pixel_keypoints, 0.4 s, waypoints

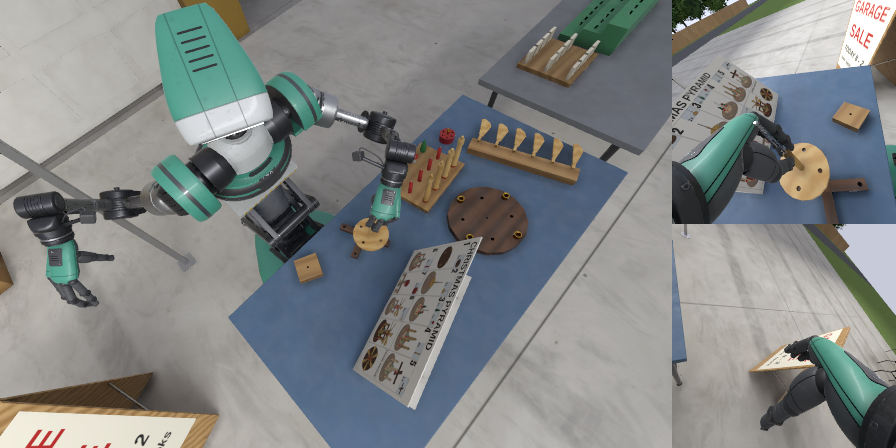R -597 141 778, 13 46 88, -4 89 -46, 96, tips 15 -12 123, 21 106 124, 4 106 125, -13 107 122, -28 104 102. L 105 -8 894, -14 43 89, 14 -88 45, 6, tips 15 -35 124, 24 -56 125, 6 -56 125, -10 -42 56, -22 -42 51. Base. Camera 1744, -13 -46 -88

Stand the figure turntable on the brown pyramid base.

R222557500t500500500i500500500r500500500 L584443507568477498569485501t501491497i499506498m500505498r500500500l501501501
